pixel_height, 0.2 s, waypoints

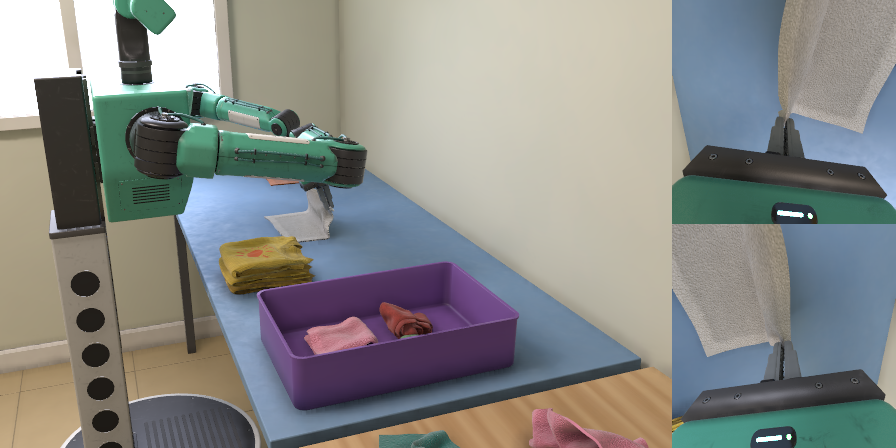R -33 641 1928, 28 96 9, 90 -29 31, 3. L -105 641 2131, 28 96 10, -90 29 -32, 3. Base. Camera 740, -1 34 94, 100 2 0

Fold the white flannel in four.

R322204099502500493497 L299184100501500493497 B500500500
